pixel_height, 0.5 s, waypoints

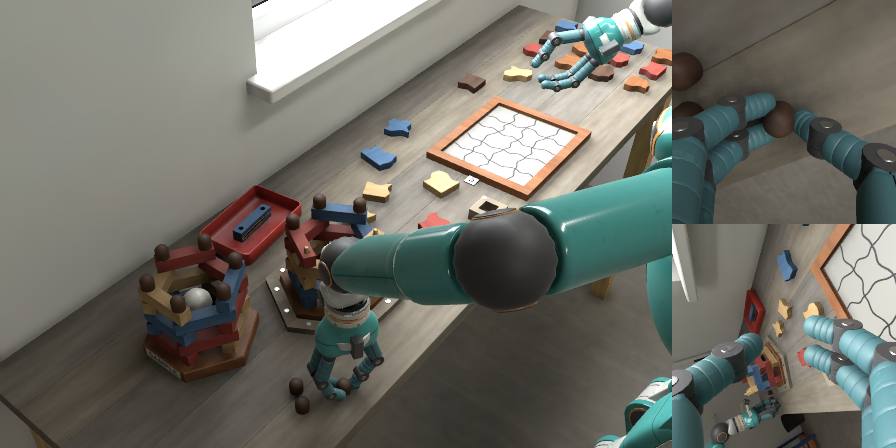R 385 726 1297, -86 51 -8, 51 86 5, 28, tips 0 -23 146, 12 22 147, -12 22 147. L 10 906 711, -1 100 -1, 93 1 37, 9, tips 0 13 144, 12 -14 146, -12 -13 146. Base. Camera 924, 0 65 76, 100 0 0

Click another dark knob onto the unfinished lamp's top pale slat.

R543070197t500500500i500500500m500500500 L350324113500500500491t500483493i500514495m500514494
